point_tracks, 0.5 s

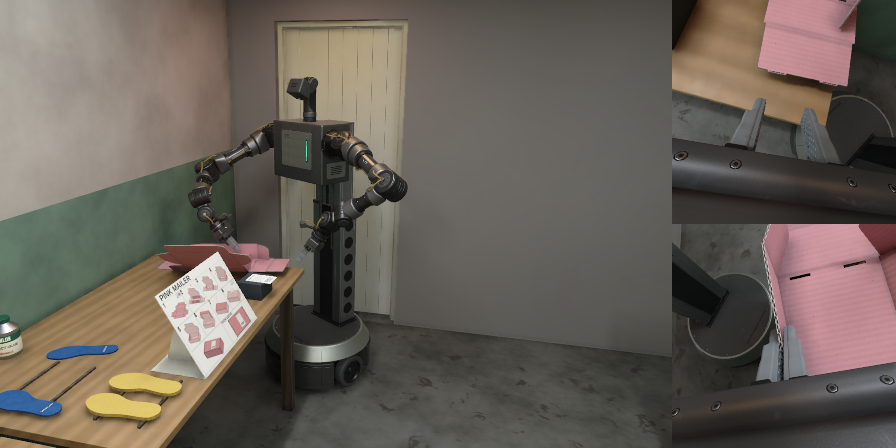R -442 112 2258, 64 76 12, -16 29 -94, 3. L -151 142 2119, -61 73 32, 16 -28 95, 40. Base. Camera 816, 1 -96 -28
0: (218.9, 227.7, 2.243)
1: (237.6, 247.0, 2.268)
2: (235.9, 248.7, 2.247)
10: (316.3, 236.3, 2.081)
11: (300.9, 254.2, 2.148)
12: (297.7, 259.2, 2.091)
base: (0.000, 0.000, 0.000)

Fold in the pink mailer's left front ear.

0: (218.6, 228.1, 2.243)
1: (237.6, 247.2, 2.267)
2: (236.1, 248.7, 2.248)
10: (318.4, 245.3, 2.089)
11: (303.0, 262.9, 2.156)
12: (299.9, 268.1, 2.098)
